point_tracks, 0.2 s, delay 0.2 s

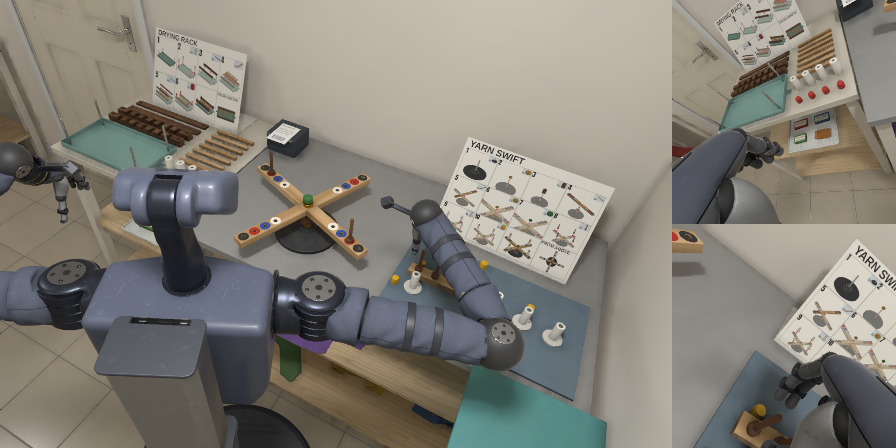R 222 53 1216, -8 71 70, 49 -58 65, 38, tips 15 20 124, 24 74 125, 7 74 125, -10 40 66, -21 38 59. L -630 -55 1102, -7 72 69, -1 69 -72, 96, tips 15 12 123, 21 -106 124, 4 -106 125, -13 -107 122, -28 -104 102. Base. Camera 1009, 7 -72 -69
0: (428.6, 210.1, 1.132)
1: (414.2, 249.9, 1.197)
2: (422.4, 236.5, 1.235)
3: (0.015, 0.020, 0.124)
4: (0.024, 0.074, 0.125)
5: (0.007, 0.074, 0.125)
6: (-0.010, 0.040, 0.066)
7: (-0.021, 0.038, 0.059)
10: (55.4, 159.7, 1.018)
11: (62.6, 216.8, 1.060)
12: (83.0, 185.0, 1.143)
13: (0.015, 0.012, 0.123)
14: (0.021, -0.106, 0.124)
15: (0.004, -0.106, 0.125)
16: (-0.013, -0.107, 0.122)
17: (-0.028, -0.104, 0.102)
base: (0.000, 0.000, 0.000)

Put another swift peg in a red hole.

0: (451.8, 216.7, 1.133)
1: (435.9, 255.9, 1.198)
2: (445.7, 243.4, 1.233)
4: (0.024, 0.073, 0.125)
6: (-0.010, 0.041, 0.066)
7: (-0.021, 0.039, 0.059)
10: (55.5, 159.7, 1.019)
11: (62.7, 216.7, 1.060)
12: (83.0, 184.9, 1.144)
